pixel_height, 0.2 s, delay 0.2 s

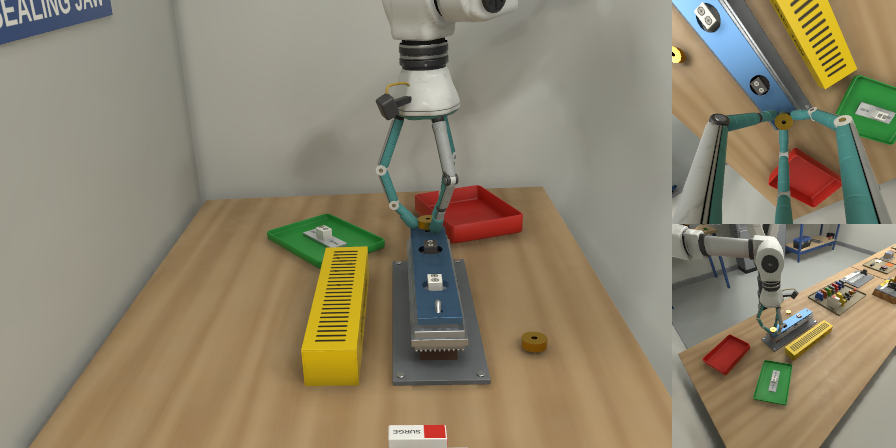R 99 349 892, 0 100 0, -36 0 93, 22, tips 0 -18 199, 15 9 199, -15 8 199. Base. Camera 429, -2 36 93, 100 7 0

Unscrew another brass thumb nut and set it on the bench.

R428219081500371500485t500509498i488491495m513492495 B500500500
